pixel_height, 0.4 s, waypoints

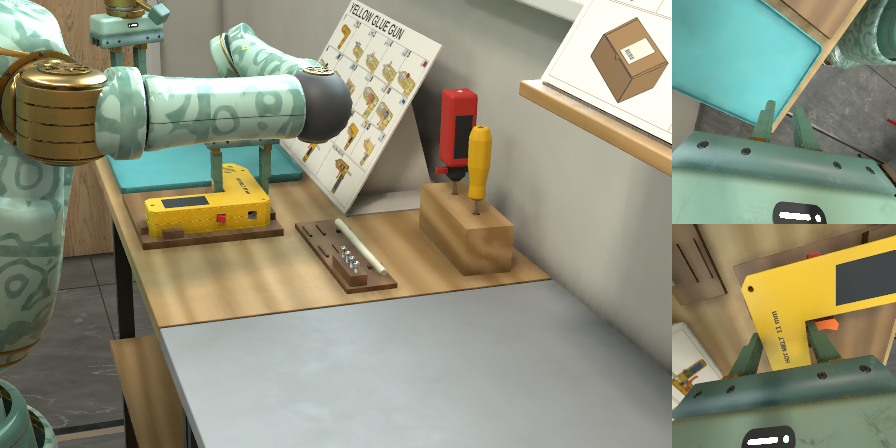R -136 567 1603, 0 100 -1, -95 0 -31, 61. L -336 458 1796, 0 100 1, -81 0 -58, 25. Base. Camera 616, 1 36 93, 100 -2 0

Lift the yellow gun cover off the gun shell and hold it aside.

R241178066500500500460 L129085158 B500500500
